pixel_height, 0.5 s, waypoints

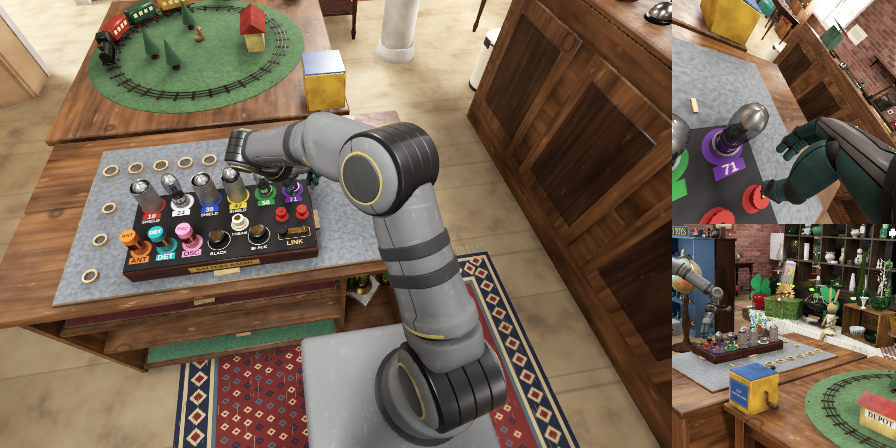R -82 596 502, 0 100 0, 79 0 61, 37, tips 11 15 104, 19 64 106, 4 63 105. Base. Head -9 56. Camera 725, 0 83 56, 100 0 0

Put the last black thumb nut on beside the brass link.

R299154195500475500501t501500500i500501500m500501500 B500500500
